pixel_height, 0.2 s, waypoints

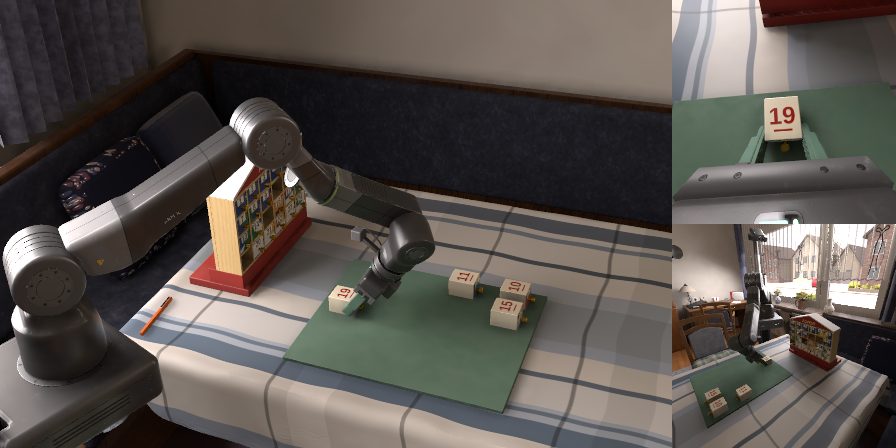R -15 1105 1506, -53 81 24, 40 0 92, 45. Base. Camera 1134, -2 52 85, 100 5 0

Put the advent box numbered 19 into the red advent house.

R353299034500500500496 B500500500
